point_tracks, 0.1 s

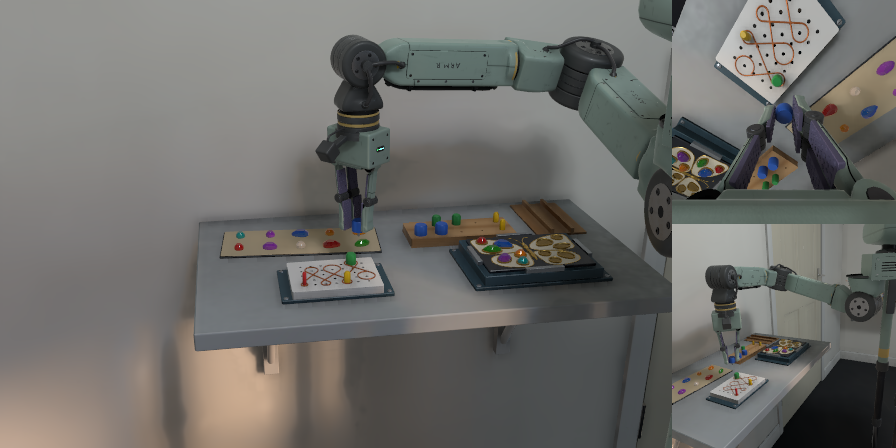R 36 -10 1237, 1 93 38, -76 -24 61, 20. Camera 537, -1 -93 -37
0: (357.4, 143.2, 1.191)
1: (367.7, 219.9, 1.224)
2: (348.0, 213.9, 1.249)

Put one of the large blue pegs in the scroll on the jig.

0: (339.7, 154.2, 1.164)
1: (348.9, 231.9, 1.198)
2: (331.8, 226.4, 1.219)
